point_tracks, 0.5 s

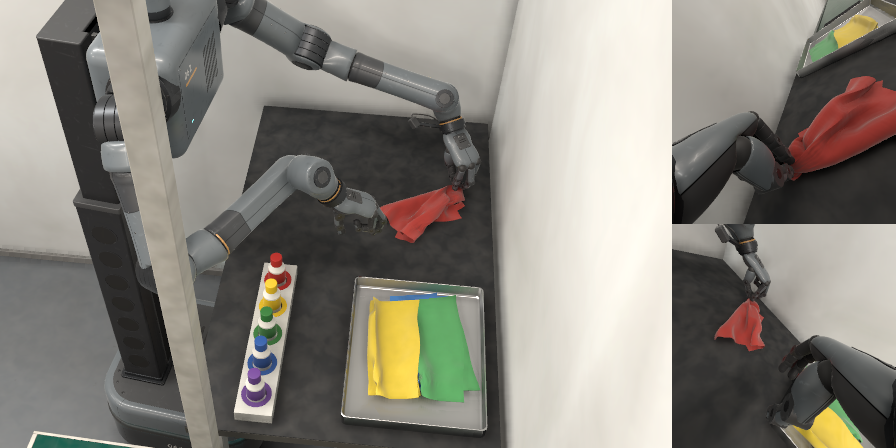R 46 9 1834, -2 68 73, 99 -10 12, 50, tips 17 14 124, 27 80 125, 6 80 125, -13 40 66. L 304 -100 2071, 2 74 67, -49 -58 65, 0, tips 15 -36 123, 24 -49 124, 6 -52 122, -14 -43 56. Base. Camera 1492, 2 -68 -74
0: (358.2, 188.7, 1.746)
1: (340.4, 228.5, 1.830)
2: (371.3, 225.4, 1.838)
3: (0.017, 0.014, 0.124)
4: (0.027, 0.080, 0.125)
5: (0.006, 0.080, 0.125)
6: (-0.013, 0.040, 0.066)
10: (459.8, 144.6, 1.991)
11: (453.7, 181.0, 2.078)
12: (458.4, 185.3, 2.065)
13: (0.015, -0.036, 0.123)
14: (0.024, -0.049, 0.124)
15: (0.006, -0.052, 0.122)
16: (-0.014, -0.043, 0.056)
base: (0.000, 0.000, 0.000)

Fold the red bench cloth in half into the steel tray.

0: (359.2, 186.3, 1.752)
1: (341.4, 226.0, 1.836)
2: (372.3, 222.9, 1.845)
4: (0.027, 0.080, 0.124)
5: (0.006, 0.079, 0.125)
6: (-0.013, 0.040, 0.067)
10: (460.0, 141.7, 1.999)
11: (454.0, 178.0, 2.086)
12: (458.6, 182.3, 2.072)
13: (0.020, -0.060, 0.112)
14: (0.023, -0.034, 0.118)
15: (0.006, -0.046, 0.119)
16: (-0.013, -0.042, 0.056)
